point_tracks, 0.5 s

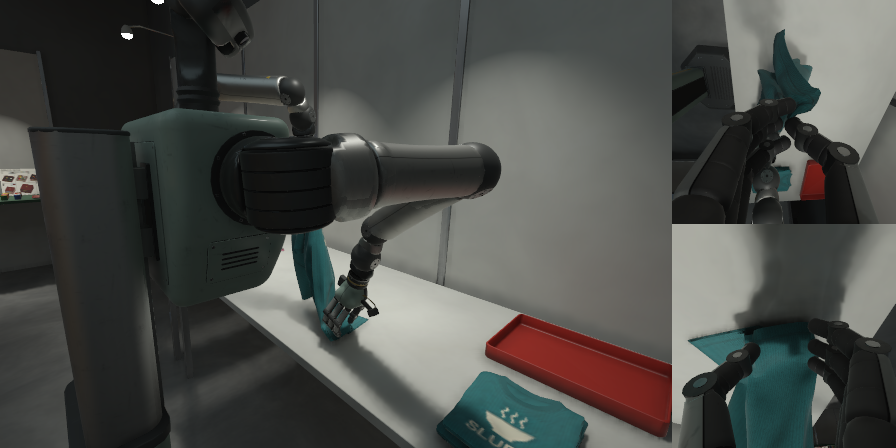R 19 284 929, -25 86 44, -74 13 -66, 49, tips 0 -34 145, 23 33 147, 0 33 146, -23 33 147. L -84 -87 1001, 5 96 28, 74 -23 63, 1, tips 0 10 145, 23 2 145, 0 -8 148, -23 2 144. Base. Camera 533, 1 -98 -22
0: (353.0, 289.4, 0.877)
1: (350.3, 317.7, 0.952)
2: (332.8, 325.6, 0.906)
3: (0.000, -0.034, 0.145)
4: (0.023, 0.033, 0.147)
5: (0.000, 0.033, 0.146)
6: (-0.023, 0.033, 0.147)
10: (304.9, 155.8, 0.967)
11: (310.6, 194.5, 1.007)
12: (305.3, 195.7, 0.994)
13: (0.000, 0.010, 0.145)
14: (0.023, 0.002, 0.145)
15: (0.000, -0.008, 0.148)
16: (-0.023, 0.002, 0.144)
base: (0.000, 0.000, 0.000)

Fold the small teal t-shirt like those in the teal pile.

0: (351.7, 282.1, 0.929)
1: (353.2, 312.8, 0.994)
2: (336.6, 320.2, 0.949)
10: (304.8, 155.7, 0.967)
11: (310.5, 194.5, 1.007)
12: (305.4, 195.6, 0.994)
13: (0.000, -0.003, 0.139)
14: (0.023, 0.006, 0.143)
15: (0.000, 0.003, 0.144)
